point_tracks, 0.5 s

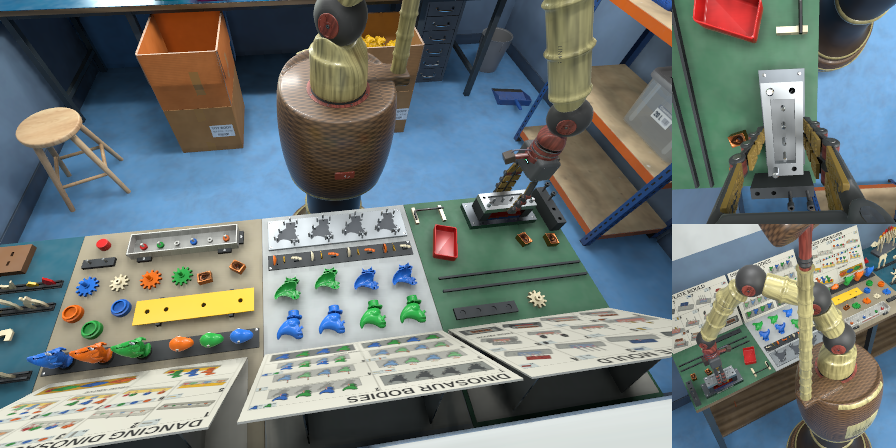R 486 -72 934, -3 56 83, -13 -82 55, 57. Base. Camera 800, 2 -56 -83
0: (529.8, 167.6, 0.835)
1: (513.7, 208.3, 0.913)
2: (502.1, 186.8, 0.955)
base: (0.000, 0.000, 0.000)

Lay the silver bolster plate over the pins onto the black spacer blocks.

0: (529.2, 168.0, 0.836)
1: (513.9, 210.1, 0.912)
2: (500.9, 185.7, 0.960)
